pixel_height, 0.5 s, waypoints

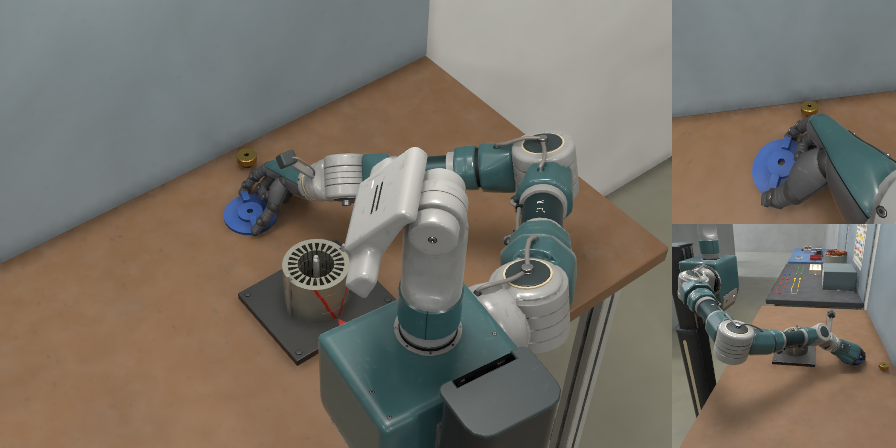R -166 1403 1347, -65 74 -19, -28 0 96, 57, tips 15 -3 125, 15 94 126, 6 44 69, -10 40 61, -21 40 55. Base. Camera 1420, -1 73 68, 100 1 0

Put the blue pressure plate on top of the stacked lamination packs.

R249201032500500500485t501529501i501472500m500501494r500501496l500501496 B500500500
